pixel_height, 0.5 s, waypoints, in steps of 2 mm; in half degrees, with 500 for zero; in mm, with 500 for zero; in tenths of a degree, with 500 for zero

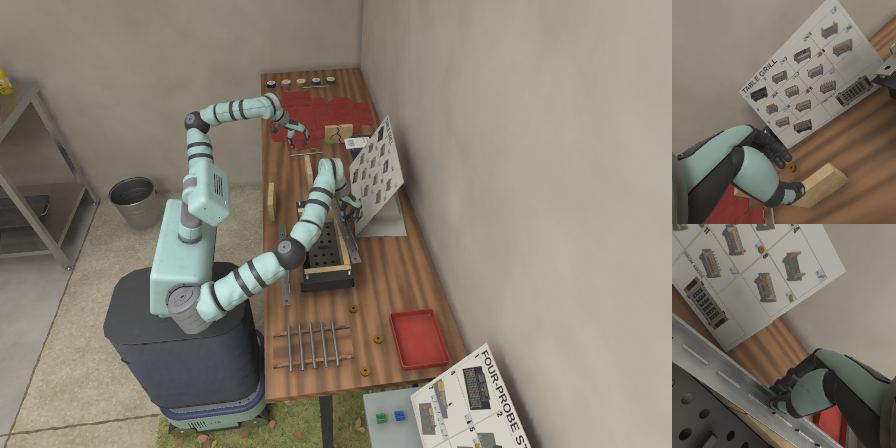R 35 991 985, -23 96 -17, 97 24 4, 0, tips 11 32 105, 20 41 105, 4 44 105. L -145 946 1347, 0 100 0, -95 0 -30, 28, tips 12 -19 104, 17 -60 105, 4 -60 106. Base. Camera 2026, 0 72 70, 100 0 0

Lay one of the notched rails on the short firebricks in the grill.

R351219515500500500500t505521491i498494497m501492496 L298144541t501500500i501499500 B500500500
